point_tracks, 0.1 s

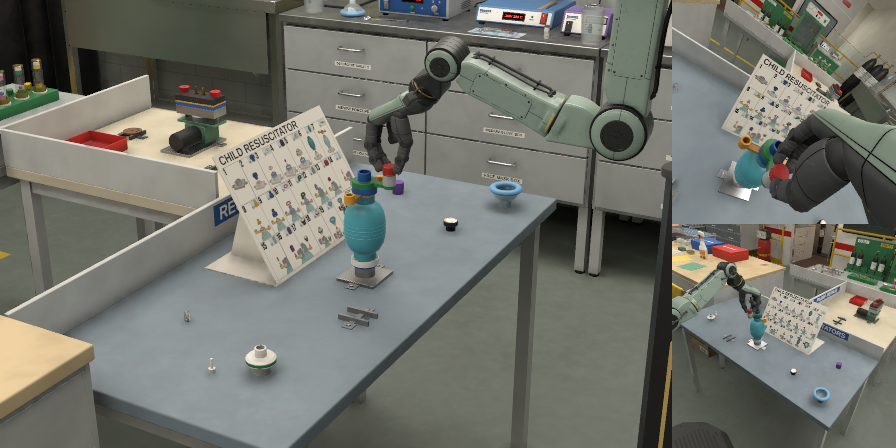R 109 -121 2150, 2 92 39, -74 -25 63, 18, tips 19 37 148, 31 75 150, 7 75 150, -13 51 67. Base. Camera 994, -2 -92 -39
0: (389.1, 105.3, 2.103)
1: (396.4, 165.0, 2.138)
2: (381.8, 160.9, 2.162)
3: (0.019, 0.037, 0.148)
4: (0.031, 0.075, 0.150)
5: (0.007, 0.075, 0.150)
6: (-0.013, 0.051, 0.067)
base: (0.000, 0.000, 0.000)

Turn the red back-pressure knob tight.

0: (388.5, 105.4, 2.103)
1: (391.8, 164.6, 2.140)
2: (385.0, 161.4, 2.159)
3: (0.022, 0.058, 0.142)
4: (0.029, 0.065, 0.147)
5: (0.007, 0.065, 0.146)
